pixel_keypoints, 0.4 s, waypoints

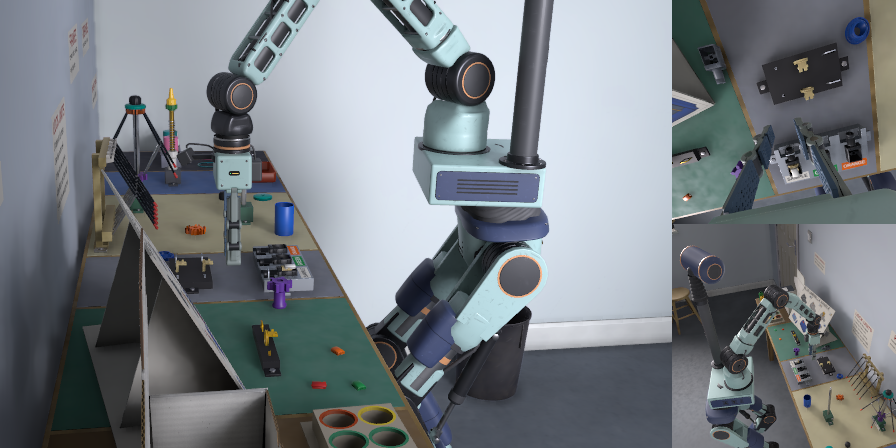R -186 45 1553, -3 95 30, -19 -30 93, 37. Base. Camera 1322, 4 -95 -30

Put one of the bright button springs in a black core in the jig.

R369444500370545507369536493 B500500500
